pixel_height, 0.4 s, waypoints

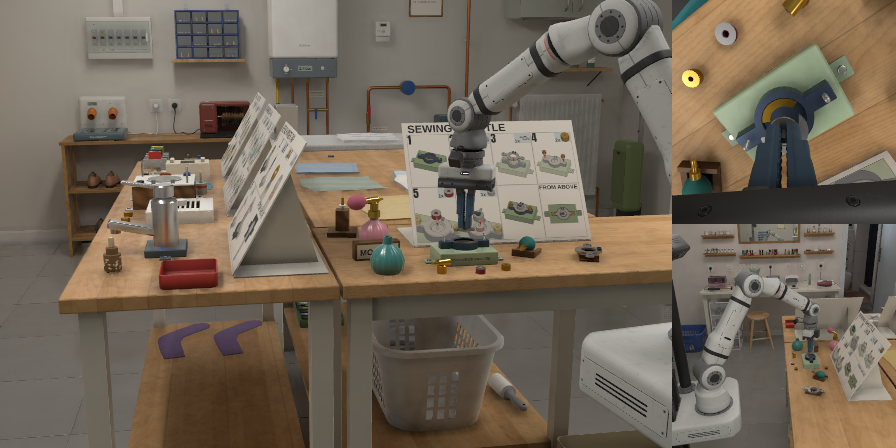R 268 374 1663, -1 100 1, -94 -1 33, 4. Base. Camera 460, 0 22 98, 100 0 0

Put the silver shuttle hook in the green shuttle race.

R464223080500500500496
